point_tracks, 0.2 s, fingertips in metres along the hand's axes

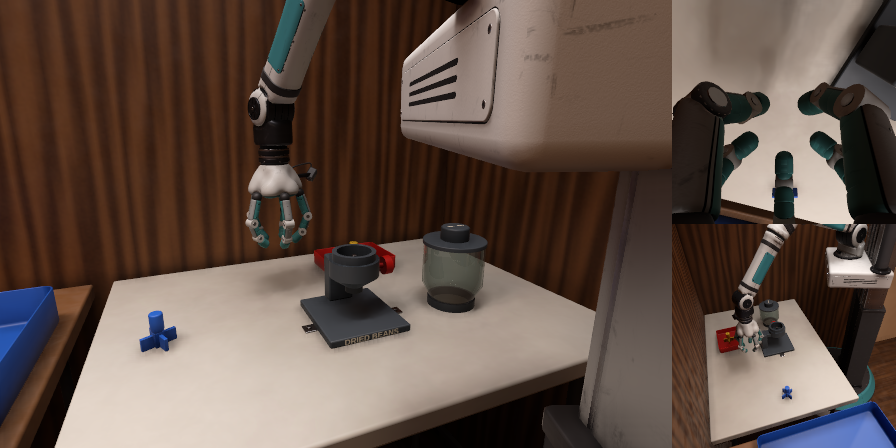R -117 26 811, 1 96 26, -13 26 -96, 50, tips 0 -33 147, 31 -10 147, 19 27 147, -19 27 146, -31 -10 146. Base. Camera 360, -1 -97 -26
0: (274.3, 177.3, 0.780)
1: (281.8, 231.0, 0.845)
2: (272.6, 241.1, 0.778)
3 thumb: (0.000, -0.033, 0.147)
4 index: (0.031, -0.010, 0.147)
5 middle: (0.019, 0.027, 0.147)
6 ring: (-0.019, 0.027, 0.146)
7 little: (-0.031, -0.010, 0.146)
base: (0.000, 0.000, 0.000)

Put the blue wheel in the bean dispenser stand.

0: (248.5, 182.4, 0.738)
1: (258.3, 238.6, 0.803)
2: (246.4, 249.9, 0.736)
5 middle: (0.019, 0.026, 0.147)
6 ring: (-0.019, 0.026, 0.146)
